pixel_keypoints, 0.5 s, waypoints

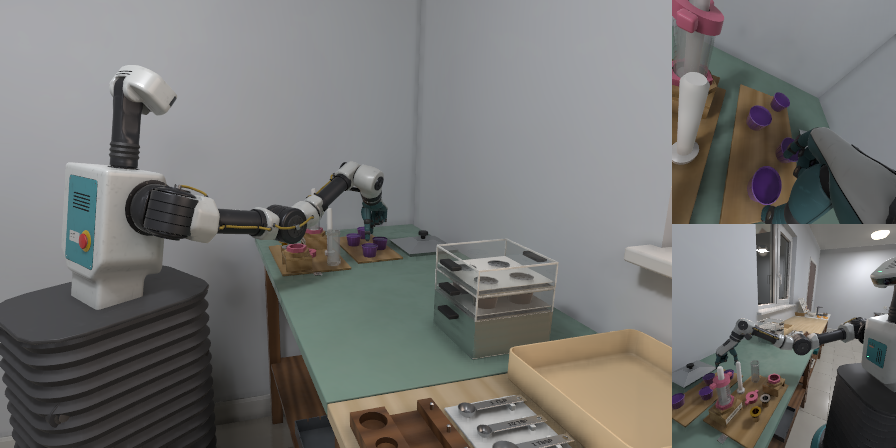R 110 30 1627, 2 97 25, 21 -25 95, 46, tips 15 5 125, 15 88 126, 6 44 74, -10 40 66, -21 39 60. Base. Camera 521, -1 -97 -25

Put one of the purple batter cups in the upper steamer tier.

R532463502531521498534511504t500500500i500500500m500500500r500499500l500500500 B500500500
